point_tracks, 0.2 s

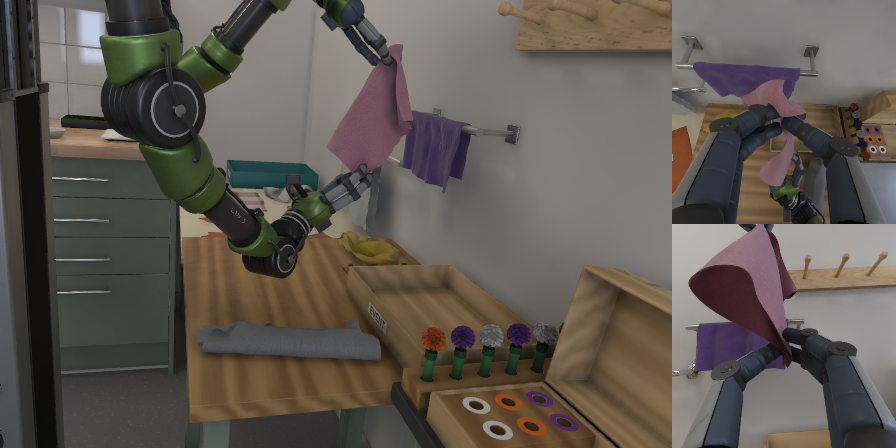R 50 -95 1006, 81 -58 2, 22 28 -93, 0, tips 0 -5 142, 12 7 145, -12 6 145. L 90 -304 979, 65 66 37, 23 29 -93, 0, tips 0 7 143, 12 -8 145, -12 -8 145. Camera 455, 10 -95 -28
0: (309.7, 209.7, 1.004)
1: (359.9, 171.6, 1.015)
2: (362.7, 173.6, 0.996)
3: (0.000, -0.005, 0.142)
4: (0.012, 0.007, 0.145)
5: (-0.012, 0.006, 0.145)
10: (341.5, 4.8, 0.934)
11: (385.5, 57.8, 0.970)
12: (382.1, 57.7, 0.988)
13: (0.000, 0.007, 0.143)
14: (0.012, -0.008, 0.145)
15: (-0.012, -0.008, 0.145)

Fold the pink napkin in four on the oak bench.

0: (309.6, 207.0, 0.999)
1: (361.0, 170.6, 1.013)
2: (363.5, 171.9, 0.994)
3: (0.000, 0.005, 0.137)
4: (0.012, -0.002, 0.141)
5: (-0.012, -0.002, 0.142)
10: (341.4, 6.7, 0.951)
11: (384.8, 58.8, 0.984)
12: (381.4, 59.0, 1.003)
13: (0.000, -0.004, 0.138)
14: (0.012, 0.000, 0.141)
15: (-0.012, 0.000, 0.141)
